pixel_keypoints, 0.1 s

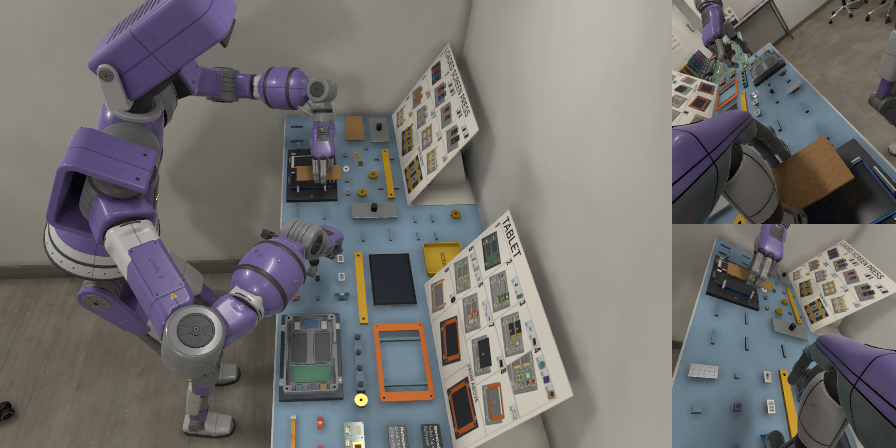R -32 85 1268, -1 67 74, 47 -65 60, 36, tips 15 11 112, 15 82 114, 6 43 74, -10 40 66. L -45 -147 1541, 1 68 74, -5 -73 68, 54, tips 15 -12 124, 24 -80 125, 6 -81 125, -10 -43 56. Base. Camera 1112, 0 -68 -74

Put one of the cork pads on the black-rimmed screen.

R484502500479567500491541500t500500500i499500499m500500500r500500499 L475370521475410516476430523t500488499i499506499m500506499r500500500 B500500500
